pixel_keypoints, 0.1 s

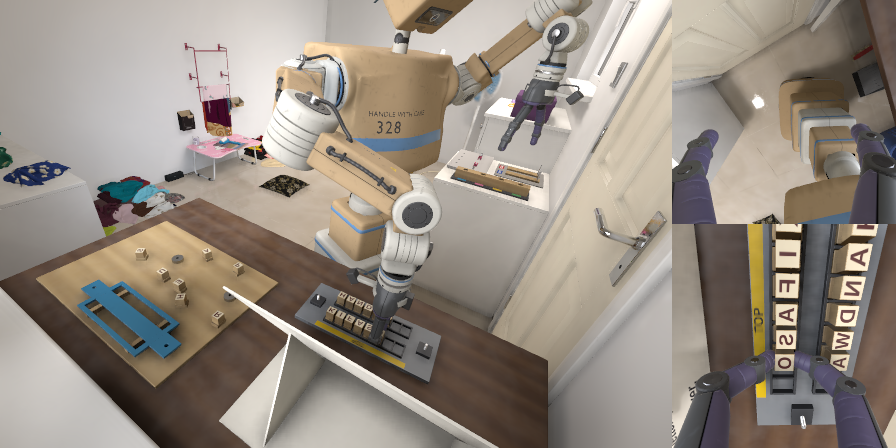R 89 223 628, -9 82 57, 47 -47 75, 11, tips 0 -14 145, 0 14 146. L 469 -208 788, -10 84 54, -84 22 -50, 126, tips 0 75 146, 0 -74 147. Base. Camera 1292, 10 -84 -54

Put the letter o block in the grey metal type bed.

R554601503541667509544657497t500528484i500457470 L702303500665381500696374500
